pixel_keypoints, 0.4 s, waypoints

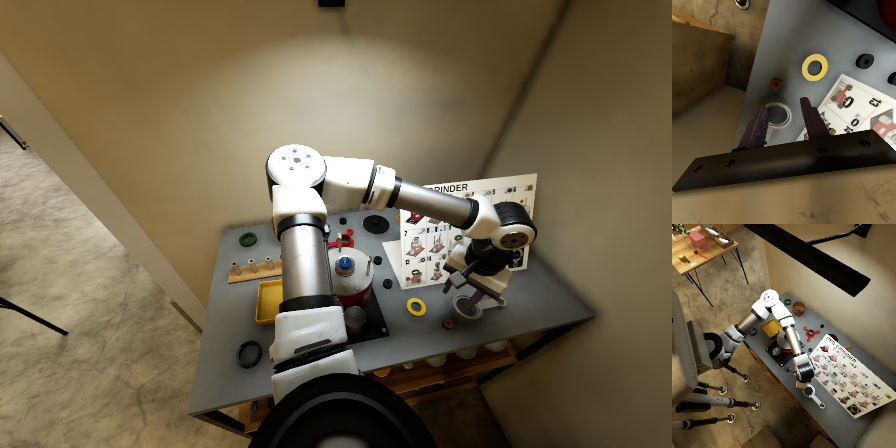R 287 166 555, -1 73 68, -74 -47 49, 45. Base. Head 4 44. Camera 635, 0 -72 -69

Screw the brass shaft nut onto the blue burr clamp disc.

R635594602629643593604621584 B500500500
